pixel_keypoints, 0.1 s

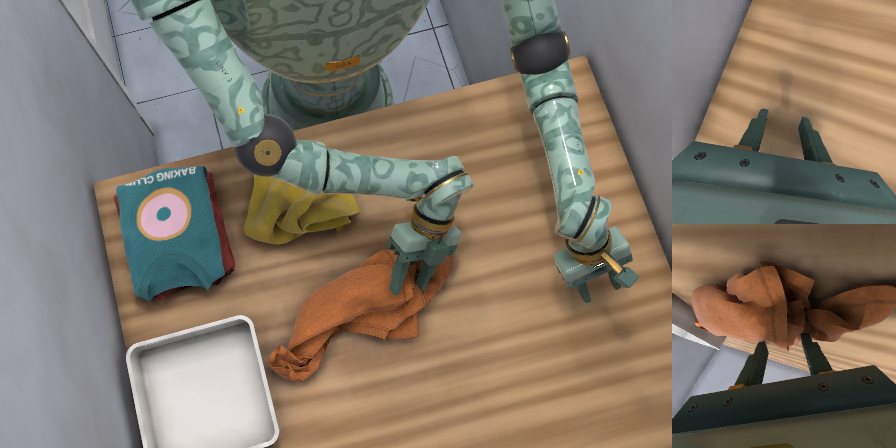R 127 104 1258, -21 81 54, 86 -11 49, 47. L 456 111 1248, 39 58 71, -89 43 13, 44. Base. Camera 1302, -1 -25 -97

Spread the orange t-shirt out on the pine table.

R590506503558592505584585501 L751536500 B500500500
